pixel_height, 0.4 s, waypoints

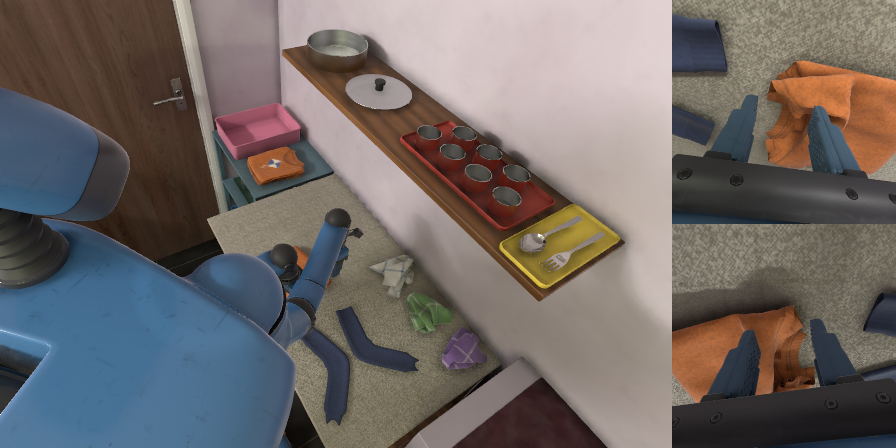R 57 1058 746, -4 100 -4, 65 0 -76, 50. L -55 1059 636, 10 99 9, -65 0 76, 50. Base. Camera 1147, 5 75 66, 100 -7 0

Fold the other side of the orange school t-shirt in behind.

R329267084501501501496 L294294083501500499496 B500500500
